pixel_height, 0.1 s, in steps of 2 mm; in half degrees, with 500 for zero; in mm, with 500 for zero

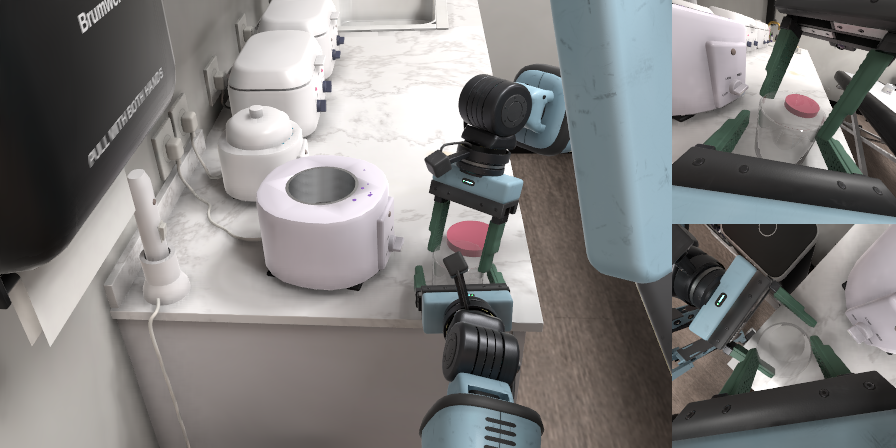R 137 581 748, -21 94 -26, -76 0 65, 71. L 133 619 748, 2 21 98, 100 1 -2, 92. Camera 1544, -4 57 82, 100 6 0

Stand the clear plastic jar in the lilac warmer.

R459252481500500500489 L455272463500500500514
